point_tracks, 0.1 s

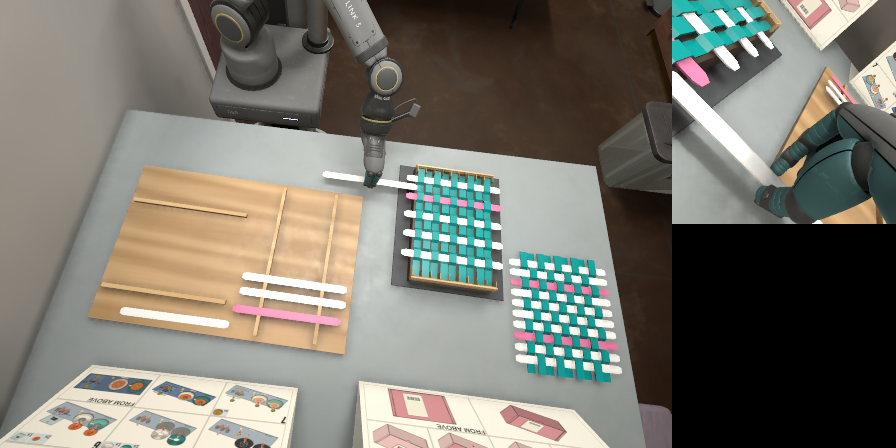R 78 -102 728, -6 38 92, -11 92 -38, 5, tips 13 27 104, 13 53 105, 5 37 61. Base. Camera 690, 5 -33 -94
0: (379.6, 146.1, 0.617)
1: (369.8, 173.0, 0.732)
2: (369.1, 182.6, 0.723)
3: (0.013, 0.027, 0.104)
4: (0.013, 0.053, 0.105)
5: (0.005, 0.037, 0.061)
base: (0.000, 0.000, 0.000)

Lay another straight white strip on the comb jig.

0: (386.1, 147.9, 0.619)
1: (375.4, 174.8, 0.734)
2: (374.8, 183.5, 0.726)
3: (0.013, 0.029, 0.104)
4: (0.013, 0.052, 0.105)
